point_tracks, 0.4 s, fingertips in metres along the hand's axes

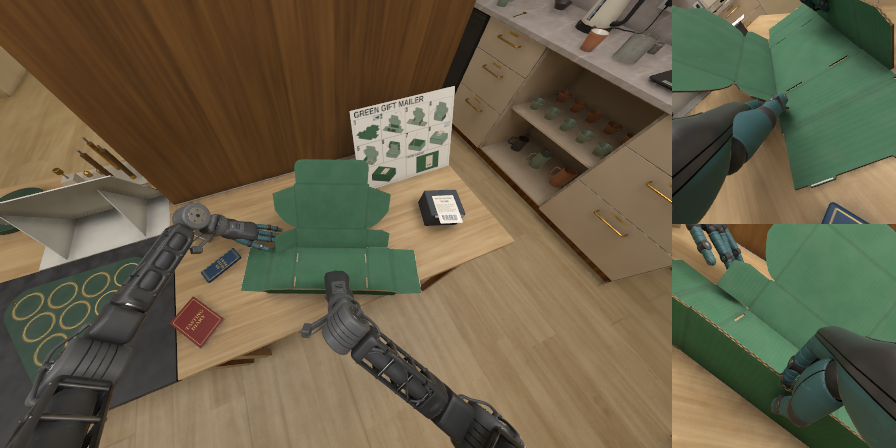R -10 198 664, -2 44 90, -10 -90 43, 0, tips 16 40 124, 21 52 125, 3 51 124, -12 49 121. L -284 76 776, -1 49 87, -98 15 -9, 27, tips 56 -104 74, 26 -144 97, 4 -148 108, -18 -145 97. Base. Head 0 60. Camera 1504, 0 -50 -87
0: (332.0, 281.6, 0.556)
1: (332.0, 293.2, 0.659)
2: (331.4, 286.3, 0.668)
3 thumb: (0.016, 0.040, 0.124)
4 index: (0.021, 0.052, 0.125)
5 middle: (0.003, 0.051, 0.124)
6 ring: (-0.012, 0.049, 0.121)
10: (240.4, 228.7, 0.671)
11: (245.9, 246.0, 0.773)
12: (259.9, 243.8, 0.778)
13 thumb: (0.056, -0.104, 0.074)
14 index: (0.026, -0.144, 0.097)
15 middle: (0.004, -0.148, 0.108)
16 ring: (-0.018, -0.145, 0.097)
base: (0.000, 0.000, 0.000)
head: (0.000, 1.047)

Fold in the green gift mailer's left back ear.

0: (332.5, 282.4, 0.563)
1: (332.7, 294.1, 0.666)
2: (332.2, 287.3, 0.674)
3 thumb: (0.017, 0.071, 0.107)
4 index: (0.019, 0.034, 0.116)
5 middle: (0.004, 0.045, 0.122)
6 ring: (-0.011, 0.045, 0.120)
10: (243.9, 237.4, 0.630)
11: (249.3, 254.6, 0.733)
12: (264.3, 252.1, 0.737)
14 index: (0.027, -0.144, 0.097)
15 middle: (0.004, -0.153, 0.102)
head: (-0.002, 1.047)
